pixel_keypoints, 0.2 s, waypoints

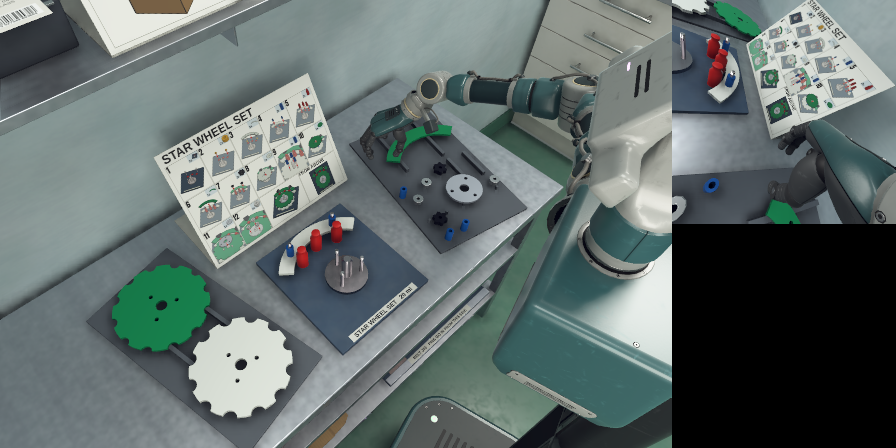R 121 -181 1302, 0 59 81, -100 0 0, 48, tips 15 16 124, 24 78 126, 6 78 125, -10 40 66, -21 39 59. Base. Camera 1812, 1 -59 -80

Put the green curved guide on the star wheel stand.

R556329514566384511537379516t500500500i500500500m500500500r500500499l500499499 B500500500
